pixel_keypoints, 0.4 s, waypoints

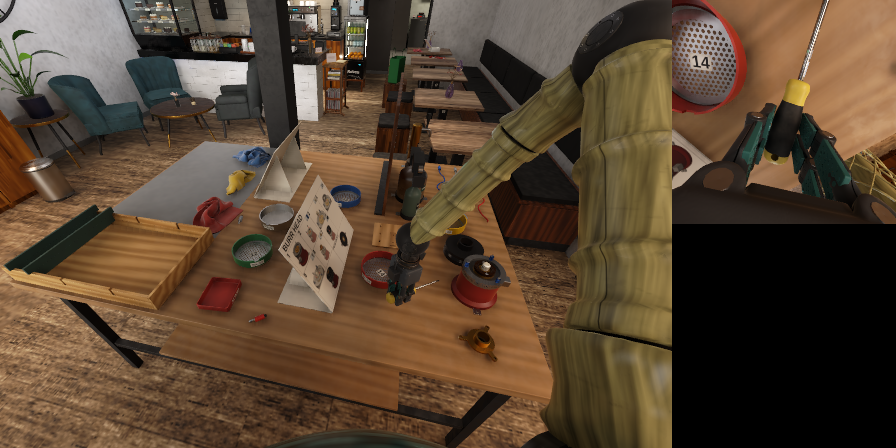R 197 217 872, -1 77 64, 41 58 -70, 32. Base. Head -16 40. Camera 818, 0 -77 -64

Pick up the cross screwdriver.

R589549546579585527585589560 B500500500 E500500
